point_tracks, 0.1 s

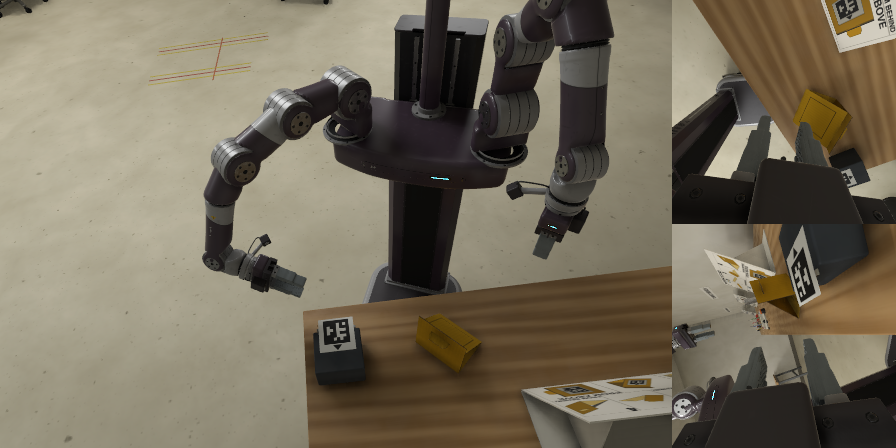R -94 160 1102, 93 35 -3, -20 58 79, 42. L 429 44 885, 9 66 75, -57 65 -51, 30. Base. Camera 1075, -9 -66 -75
0: (254.6, 268.9, 1.105)
1: (299.8, 279.8, 1.077)
2: (296.7, 291.2, 1.126)
10: (561.3, 204.1, 0.796)
11: (539.5, 252.8, 0.873)
12: (547.3, 236.5, 0.898)
base: (0.000, 0.000, 0.000)

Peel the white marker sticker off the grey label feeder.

0: (254.7, 268.9, 1.105)
1: (299.8, 279.8, 1.077)
2: (296.7, 291.3, 1.126)
10: (561.3, 204.2, 0.796)
11: (539.6, 252.8, 0.873)
12: (547.3, 236.7, 0.898)
base: (0.010, -0.043, 0.096)
